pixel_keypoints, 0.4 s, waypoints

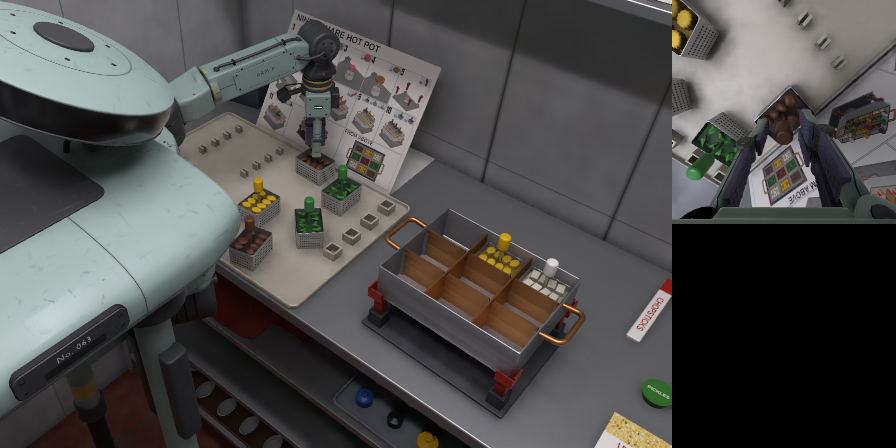R -45 -181 1484, -4 75 66, -9 -66 74, 38. Base. Camera 945, 4 -75 -66

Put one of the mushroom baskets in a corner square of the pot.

R480309500480385507478373493 B500500500
